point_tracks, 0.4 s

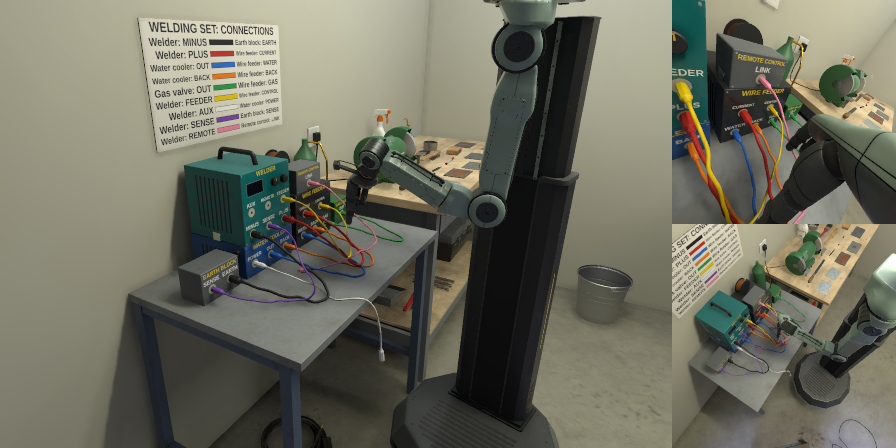R 42 -38 1485, -21 91 36, 1 -36 93, 75, tips 19 -9 148, 20 118 150, 8 53 89, -13 49 80. Base. Camera 1480, 0 -93 -37
0: (356.3, 176.5, 1.442)
1: (348.2, 216.6, 1.441)
2: (347.6, 206.6, 1.530)
3: (0.019, -0.009, 0.148)
4: (0.020, 0.118, 0.150)
5: (0.008, 0.053, 0.089)
6: (-0.013, 0.049, 0.080)
base: (0.000, 0.000, 0.000)

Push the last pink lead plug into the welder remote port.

0: (357.8, 192.2, 1.426)
1: (352.3, 232.2, 1.429)
2: (346.9, 223.5, 1.499)
3: (0.019, 0.002, 0.148)
4: (0.019, 0.101, 0.150)
